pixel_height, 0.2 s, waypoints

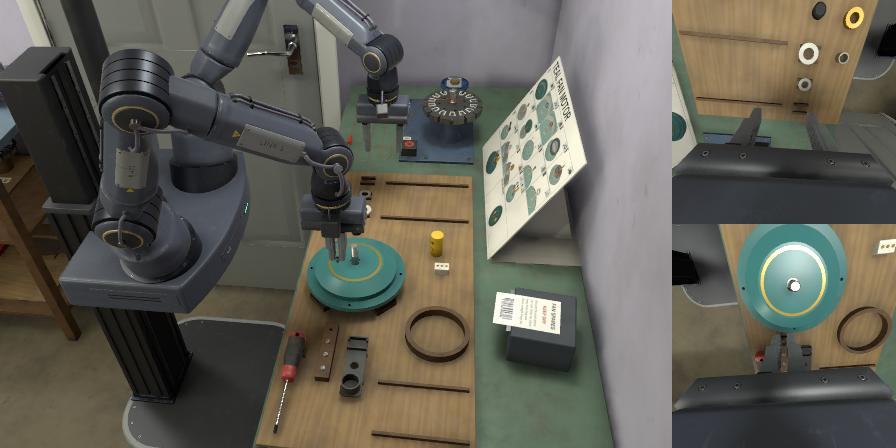R -50 803 831, 0 100 0, 99 0 -15, 8. L 56 812 1184, 0 100 0, -99 0 15, 60. Base. Camera 958, -4 66 75, 100 6 0

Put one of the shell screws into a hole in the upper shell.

R344234153500500500492 L382145147500500500500 B500500500
